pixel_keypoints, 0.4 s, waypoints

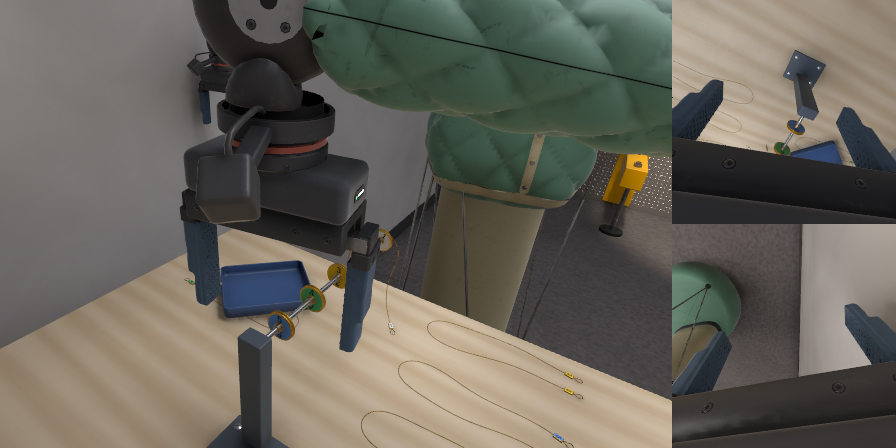R -255 -241 1037, -7 88 47, -93 -22 29, 110. L -45 63 331, -7 88 47, -93 -22 29, 110. Camera 473, 7 -88 -47

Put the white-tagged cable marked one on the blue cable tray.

R390269500416354500369341500 L490266690407457620544511649
